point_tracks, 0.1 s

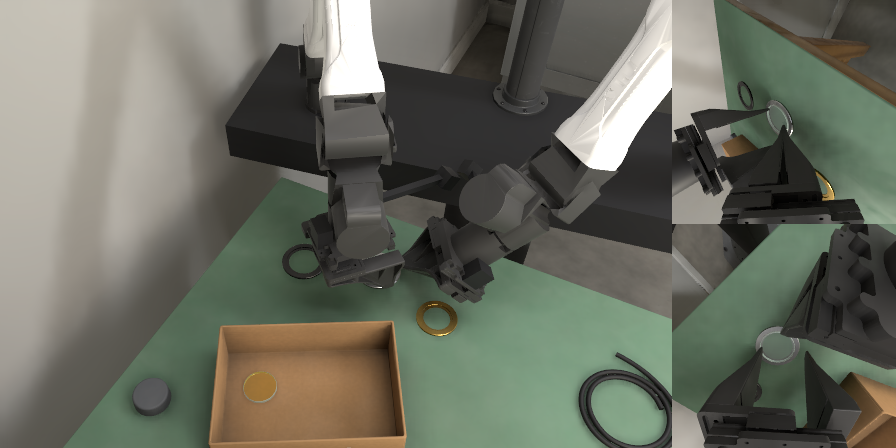R 60 56 883, 0 68 73, 35 69 -64, 56. L 93 49 892, -72 51 47, 69 45 57, 0. Camera 718, 0 -67 -74
0: (384.4, 201.7, 0.795)
1: (368.9, 244.3, 0.907)
2: (391.0, 285.4, 0.858)
10: (475.6, 214.0, 0.835)
11: (407.7, 262.2, 0.897)
12: (398.5, 256.0, 0.886)

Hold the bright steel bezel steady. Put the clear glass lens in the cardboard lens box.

0: (384.2, 202.1, 0.797)
1: (368.8, 244.3, 0.909)
2: (390.8, 285.4, 0.860)
10: (475.1, 215.0, 0.837)
11: (407.6, 262.9, 0.900)
12: (398.3, 256.8, 0.888)
